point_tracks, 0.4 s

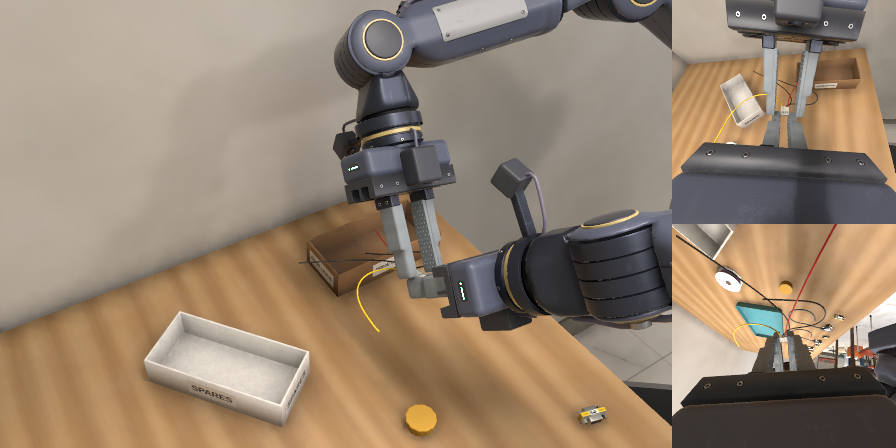R 85 40 713, 21 98 -2, 80 -16 58, 26. L 92 63 709, -56 14 81, 80 -16 58, 10. Camera 1458, 1 -75 -66
0: (392.7, 148.1, 0.715)
1: (401.3, 266.7, 0.699)
2: (434.2, 258.0, 0.726)
10: (516.9, 275.6, 0.611)
11: (435.8, 281.5, 0.718)
12: (414.6, 287.7, 0.700)

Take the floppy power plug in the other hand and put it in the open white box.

0: (390.4, 135.2, 0.716)
1: (399.0, 253.4, 0.700)
2: (431.9, 245.2, 0.726)
10: (516.1, 276.1, 0.612)
11: (431.3, 282.3, 0.715)
12: (417.1, 286.6, 0.703)
